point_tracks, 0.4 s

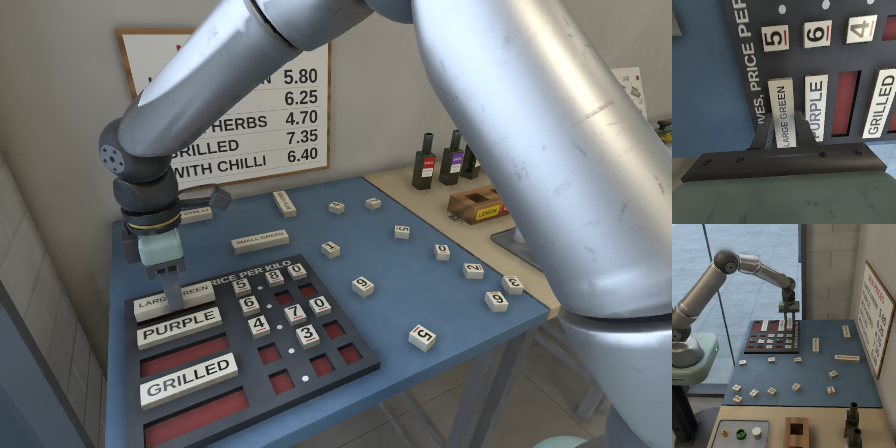R -243 104 542, -3 86 50, 46 46 -76, 29. Base. Camera 413, 2 -86 -50
0: (155.4, 223.4, 0.482)
1: (171.3, 282.9, 0.561)
2: (175.1, 302.7, 0.524)
base: (0.000, 0.000, 0.000)

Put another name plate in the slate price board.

0: (157.5, 232.7, 0.490)
1: (173.3, 292.0, 0.565)
2: (176.3, 308.0, 0.535)
